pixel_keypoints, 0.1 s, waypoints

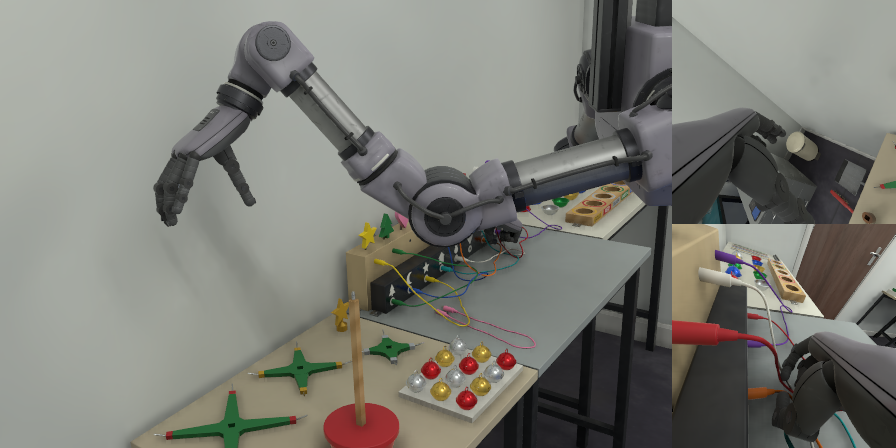R 464 56 2087, -8 83 55, 94 -13 32, 5, tips 15 32 108, 22 61 109, 5 43 73, -11 40 65, -27 37 58. L -177 -25 1018, 11 96 25, 90 -21 39, 96, tips 15 12 123, 26 -105 124, 5 -106 125, -16 -106 122, -40 -102 103. Base. Camera 806, -6 -94 -34

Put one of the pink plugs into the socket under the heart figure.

R676463489662518488672516490t500499500i500501500m500500501r500500501l500500501 L359343500412460499332484500 B500500501
